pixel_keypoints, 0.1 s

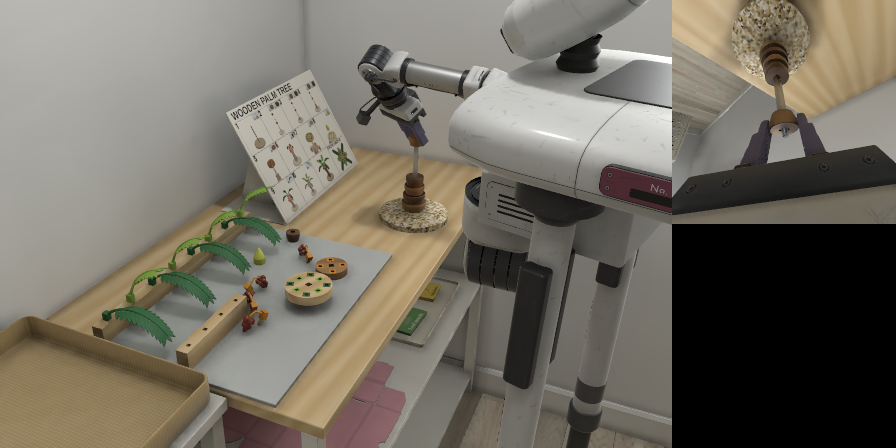R 188 -203 1606, 45 61 65, -55 -39 74, 36. Base. Camera 774, -1 -89 -46

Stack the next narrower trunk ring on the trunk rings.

R558338511581393519575390502
